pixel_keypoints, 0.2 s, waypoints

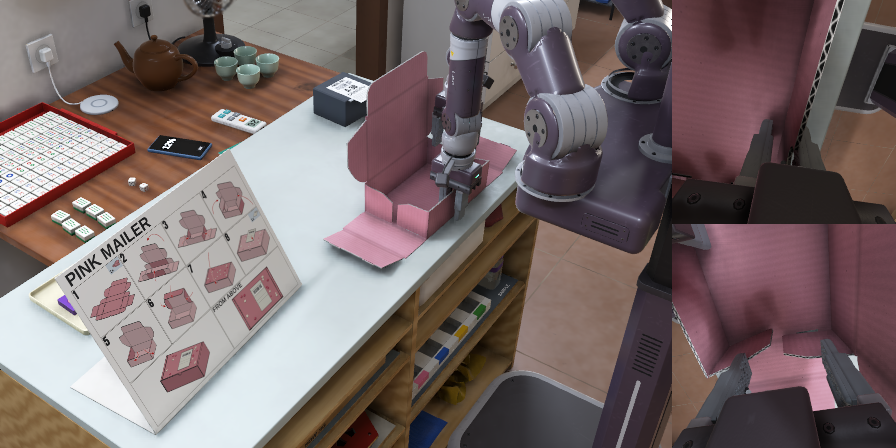R 264 -175 1861, -1 79 61, -80 -38 47, 77. L 248 -30 1774, 0 79 61, 80 37 -48, 25. Base. Camera 1074, -1 -79 -61

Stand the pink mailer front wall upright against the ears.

R622318503638400502598379504 L620383486625461486604449487 B500500500
